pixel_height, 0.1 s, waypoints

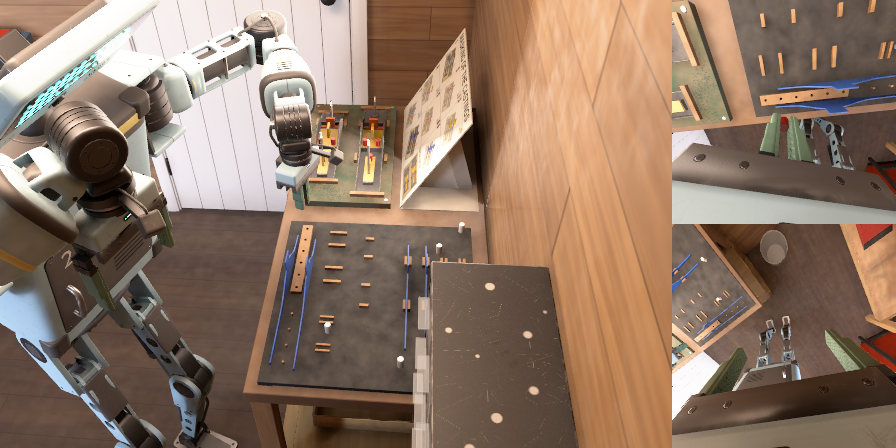R -290 634 571, 0 100 0, -47 0 -88, 110. L -118 974 1060, 1 100 -1, -43 -1 -90, 11. Base. Camera 1124, -3 70 71, 100 5 0

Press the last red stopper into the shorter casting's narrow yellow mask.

R136267490 L305177163501528500489 B500500500
